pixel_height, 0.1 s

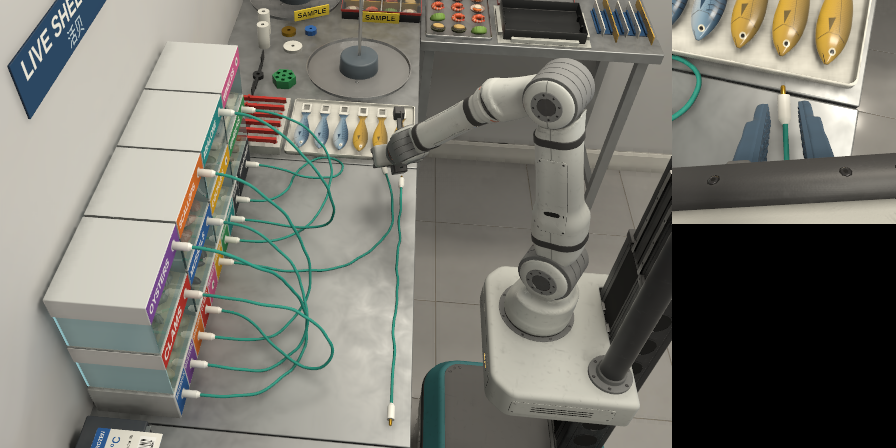R 136 1125 1264, -13 77 63, 98 0 20, 24. Base. Camera 1181, 1 73 68, 100 -1 0

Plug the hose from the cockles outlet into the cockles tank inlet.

R386161050500500500500
